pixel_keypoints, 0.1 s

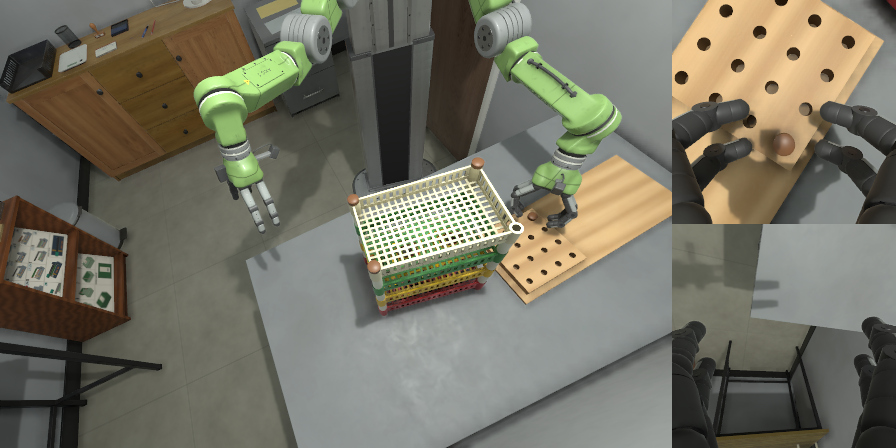R -196 -40 736, 5 71 71, 59 55 -59, 126, tips 18 -74 147, 18 74 147, -18 74 147, -18 -74 147. L 502 -15 780, -8 80 60, -84 -38 39, 54, tips 18 35 135, 18 -35 135, -18 -35 135, -18 35 135. Base. Camera 807, -18 -48 -86

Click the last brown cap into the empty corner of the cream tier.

R405411500406452500432499500i500500500m500500500 L718430508681485505708499509t500495496i500505496m500506496r500494496 B500500500
